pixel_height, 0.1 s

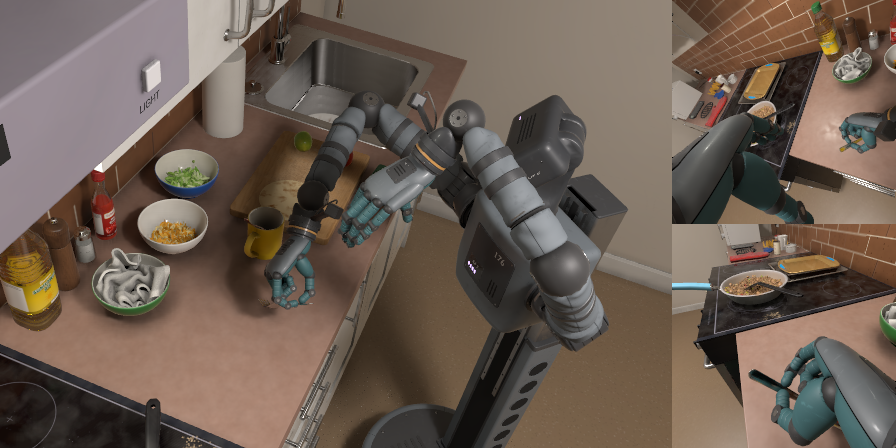R 53 1023 862, 36 77 -53, -83 0 -56, 0, tips 17 35 107, 19 54 107, 6 45 62, -10 43 56, -22 42 51. L 160 749 823, 0 100 0, 91 0 41, 96, tips 15 12 123, 21 -106 124, 4 -106 125, -13 -107 122, -28 -104 102. Camera 1116, 8 68 73, 99 -12 0

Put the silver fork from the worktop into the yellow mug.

R293297111488507492500t501505497i501497498m500500500r500500500l500500500 L376223367500500500500
